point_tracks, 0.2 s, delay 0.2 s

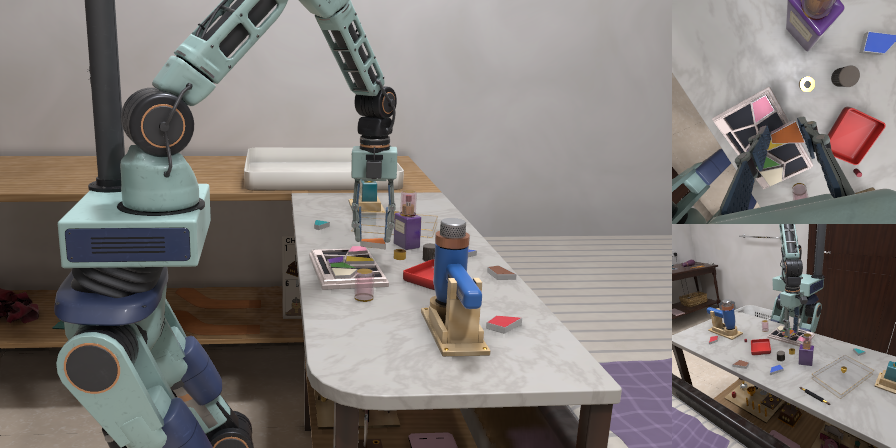R 81 16 1600, 0 96 28, 100 2 -7, 49. Base. Camera 537, 2 -96 -28
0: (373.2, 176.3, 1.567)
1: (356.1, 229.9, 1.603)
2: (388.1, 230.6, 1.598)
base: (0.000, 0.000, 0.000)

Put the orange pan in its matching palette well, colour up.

0: (359.4, 180.0, 1.581)
1: (344.5, 233.2, 1.615)
2: (372.0, 233.4, 1.616)
